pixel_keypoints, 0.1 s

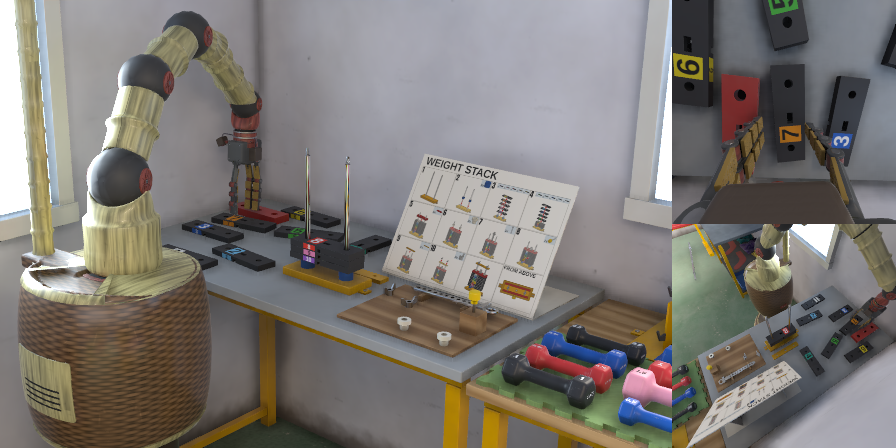R -253 -52 2749, -5 97 23, -53 17 -83, 67. Base. Camera 1562, 1 -95 -30

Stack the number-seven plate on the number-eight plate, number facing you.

R409405500 B500500500
